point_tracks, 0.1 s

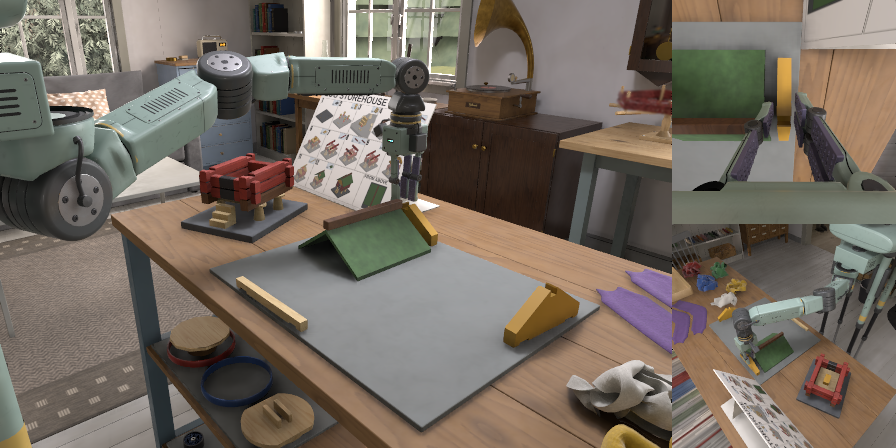R 143 -67 1131, 0 93 37, 78 -23 59, 27. Base. Camera 1253, 0 -93 -37
0: (403.9, 137.0, 1.087)
1: (393.6, 194.2, 1.117)
2: (408.8, 189.9, 1.145)
base: (0.000, 0.000, 0.000)

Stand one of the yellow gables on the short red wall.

0: (403.4, 146.5, 1.094)
1: (393.2, 203.0, 1.124)
2: (408.4, 198.5, 1.152)
